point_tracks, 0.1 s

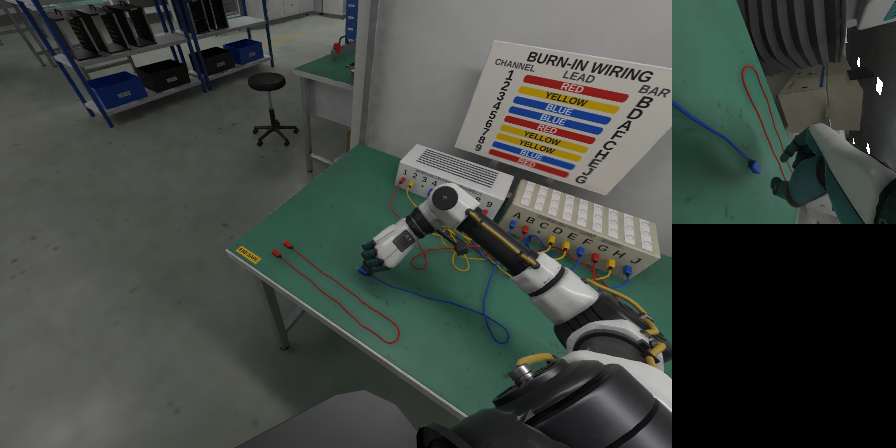R 84 89 675, -51 29 81, -57 59 -57, 13, tips 15 27 124, 15 67 125, 7 43 74, -10 40 66, -22 39 59. Base. Head -25 44. Camera 1435, 2 -69 -73
0: (403.9, 248.6, 0.578)
1: (372.3, 254.8, 0.684)
2: (365.7, 263.7, 0.665)
3: (0.015, 0.027, 0.124)
4: (0.015, 0.067, 0.125)
5: (0.007, 0.043, 0.074)
6: (-0.010, 0.040, 0.066)
7: (-0.022, 0.039, 0.059)
base: (0.000, 0.000, 0.000)
head: (-0.437, 0.769)

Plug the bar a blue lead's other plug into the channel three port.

0: (403.3, 248.5, 0.578)
1: (371.8, 254.7, 0.685)
2: (365.2, 263.6, 0.666)
3: (0.015, 0.026, 0.124)
6: (-0.010, 0.040, 0.065)
head: (-0.435, 0.769)
